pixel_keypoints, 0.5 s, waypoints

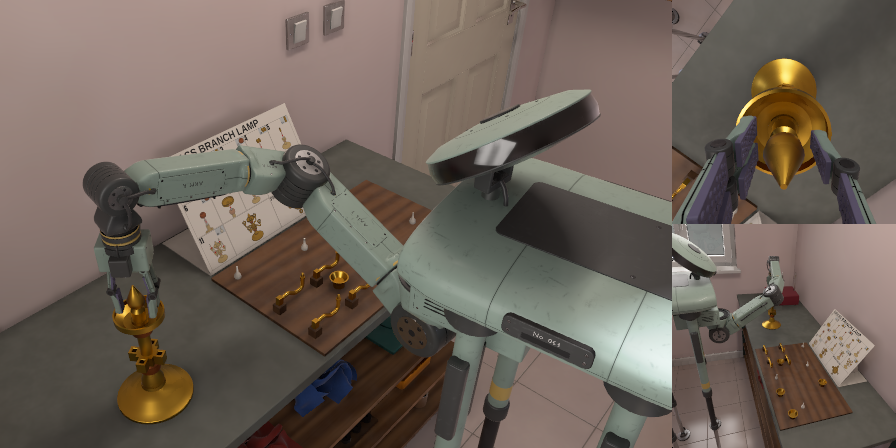R -359 142 1205, -2 80 59, -100 1 -5, 48. Base. Camera 1903, 2 -81 -59

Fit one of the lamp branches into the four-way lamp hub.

R295511514325589513288590513 B500500500
